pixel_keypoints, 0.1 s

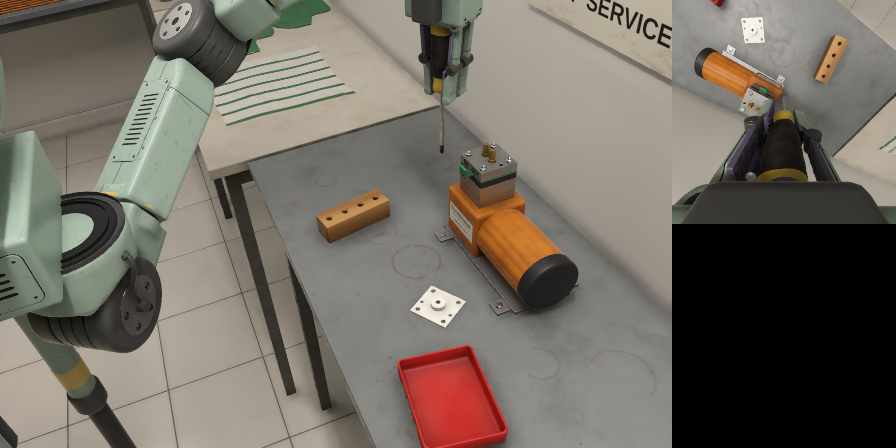R 145 -191 814, 11 76 64, -75 -36 55, 24. Base. Camera 665, -11 -76 -64

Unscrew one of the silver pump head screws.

R619147484622283493611276479 B500500500
